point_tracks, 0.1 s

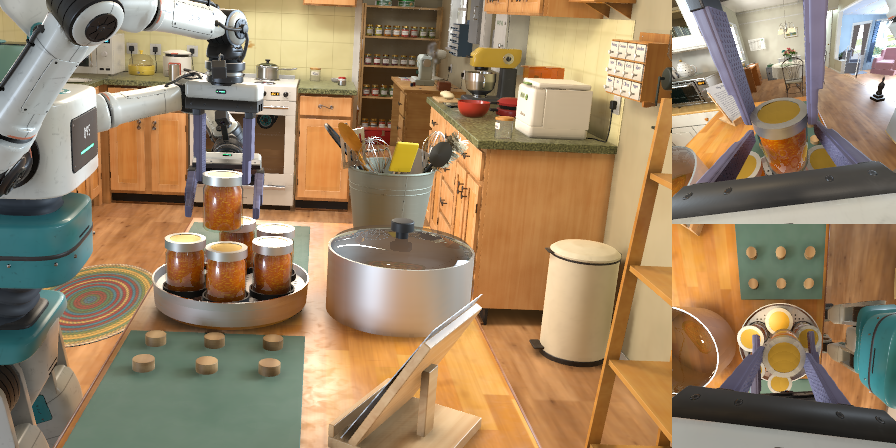R -202 -87 1451, -5 96 26, -99 -8 12, 72. L -203 -26 1446, 5 57 -82, -100 -3 -8, 108. Camera 561, 5 -96 -26
0: (223.6, 107.4, 1.420)
1: (247.7, 176.3, 1.445)
2: (197.8, 172.5, 1.456)
10: (225.5, 173.3, 1.544)
11: (185.5, 207.2, 1.440)
12: (257.4, 209.4, 1.451)

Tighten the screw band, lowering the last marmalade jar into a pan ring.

0: (222.7, 106.1, 1.421)
1: (244.6, 174.7, 1.448)
2: (199.2, 171.3, 1.456)
10: (226.3, 167.5, 1.563)
11: (186.9, 200.5, 1.459)
12: (257.9, 202.7, 1.470)
